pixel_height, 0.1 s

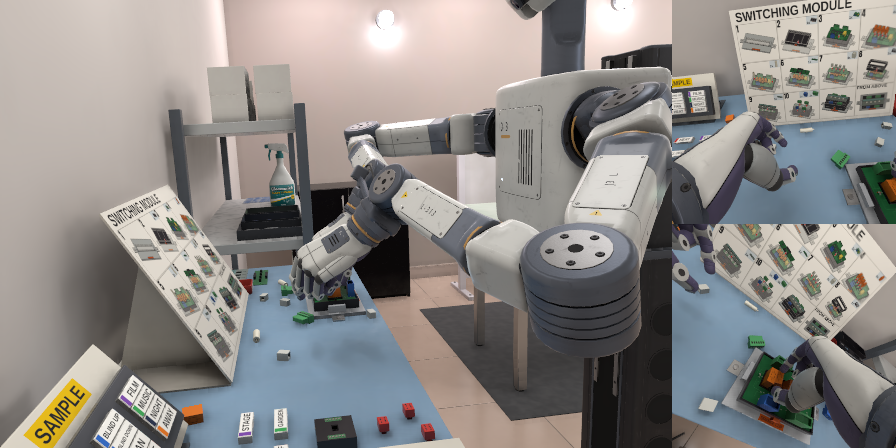R -22 292 980, -1 100 -2, -99 -1 -10, 13, tips 15 28 124, 15 67 125, 6 44 74, -10 40 66, -21 39 60. L -48 254 795, -19 87 46, 93 0 37, 19, tips 15 -23 124, 15 -71 125, 6 -43 74, -10 -40 65, -22 -39 59. Base. Camera 351, -1 18 98, 100 6 0

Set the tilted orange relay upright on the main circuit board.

R332273073500500499507t500494501i499502500m500500500l500500500 L314290098500500500499t500500500i500501500m500500500r500500500l500500500 B500500500
